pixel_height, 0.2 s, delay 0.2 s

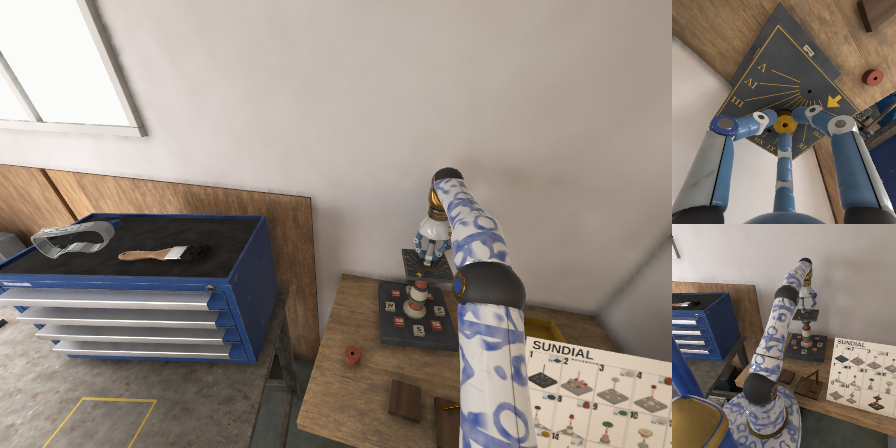R 290 485 574, 1 100 -1, -100 1 -8, 22, tips 0 -18 146, 18 9 146, -16 10 146. Base. Camera 771, 0 53 85, 100 0 0

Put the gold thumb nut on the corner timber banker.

R428255292500466500485t500514493i481492491m516489491 B500500500
